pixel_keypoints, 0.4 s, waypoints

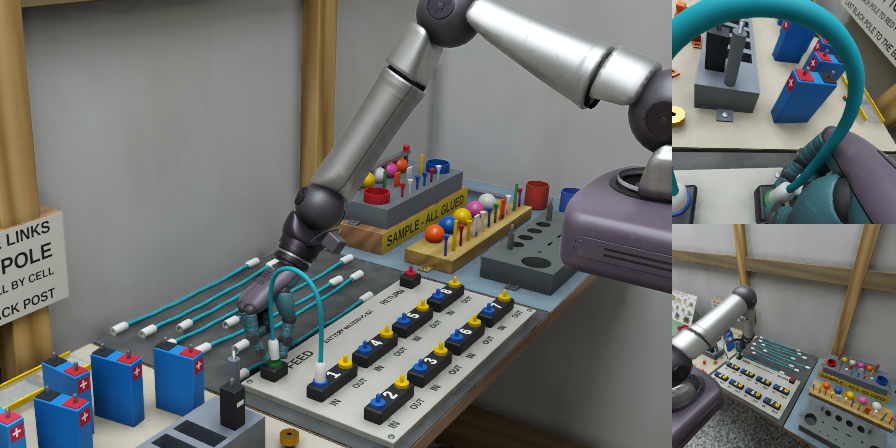R -98 197 1366, 11 98 19, -90 18 -41, 5, tips 16 31 125, 17 58 125, 6 45 63, -10 42 56, -22 42 51. Base. Camera 714, 3 -94 -35

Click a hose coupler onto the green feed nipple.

R446568482450675495431679492t500496499i498509500m500499505r500498506l501499503 B500500500
